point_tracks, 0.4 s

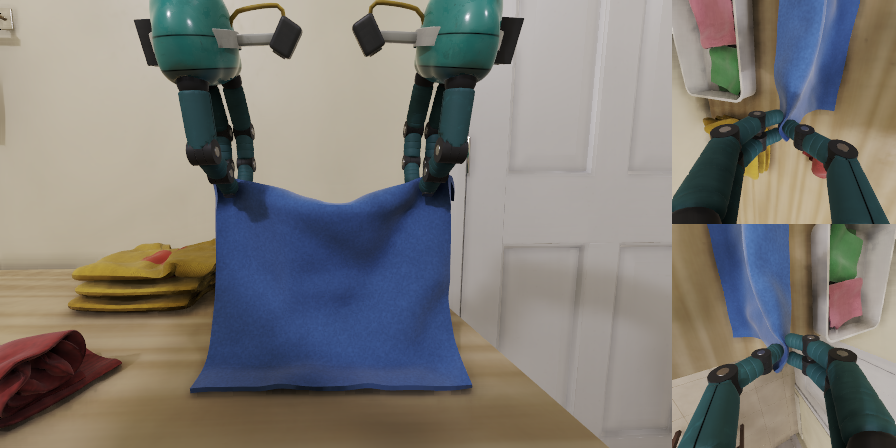R 90 -46 287, -5 87 49, 2 -49 87, 1, tips 0 -9 143, 12 9 146, -12 9 146. L -105 -43 286, 5 88 48, 3 48 -88, 0, tips 0 7 143, 12 -9 145, -12 -8 146. Base. Head 0 6. Camera 951, 0 -99 -10
0: (456.4, 33.5, 0.229)
1: (428.6, 180.9, 0.278)
2: (423.2, 173.7, 0.296)
3: (0.000, -0.009, 0.143)
4: (0.012, 0.009, 0.146)
5: (-0.012, 0.009, 0.146)
10: (195.5, 35.6, 0.229)
11: (226.0, 183.0, 0.277)
12: (231.9, 176.1, 0.295)
13: (0.000, 0.007, 0.143)
14: (0.012, -0.009, 0.145)
15: (-0.012, -0.008, 0.146)
base: (0.000, 0.000, 0.000)
head: (0.002, 0.101)

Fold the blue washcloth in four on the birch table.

0: (439.9, 81.6, 0.265)
1: (417.5, 204.2, 0.315)
2: (413.5, 196.7, 0.332)
3: (0.000, 0.004, 0.137)
4: (0.012, -0.003, 0.141)
5: (-0.012, -0.002, 0.141)
10: (213.6, 85.1, 0.266)
11: (238.0, 207.3, 0.314)
12: (242.6, 199.8, 0.332)
13: (0.000, -0.005, 0.138)
14: (0.012, 0.001, 0.141)
15: (-0.012, 0.001, 0.141)
